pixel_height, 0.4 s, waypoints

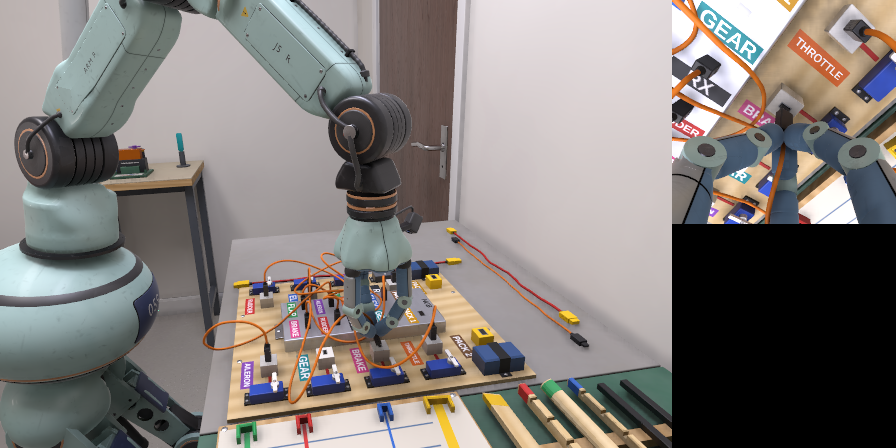R 37 305 506, 0 100 0, 30 0 -95, 1, tips 0 -9 147, 7 4 147, -7 5 146. Base. Camera 367, -1 31 95, 100 4 0

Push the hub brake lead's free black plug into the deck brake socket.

R372325059500500500499t500505499i498498498m500499500 B500500500
